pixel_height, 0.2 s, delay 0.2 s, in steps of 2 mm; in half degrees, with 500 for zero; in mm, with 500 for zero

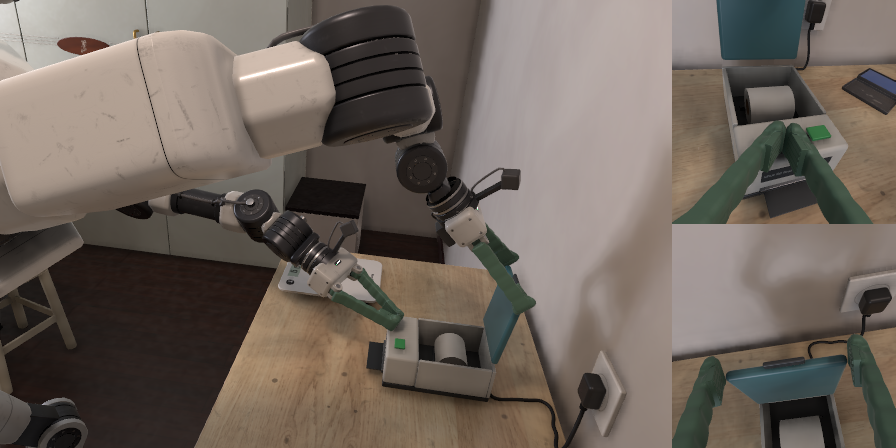R 313 427 682, 69 71 -9, -13 0 -99, 119. L 137 551 727, 80 37 -47, -51 0 -86, 0. Camera 1419, 3 45 89, 100 -6 0

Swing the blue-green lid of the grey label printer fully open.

R518280496500500499490 L392321431501500501501
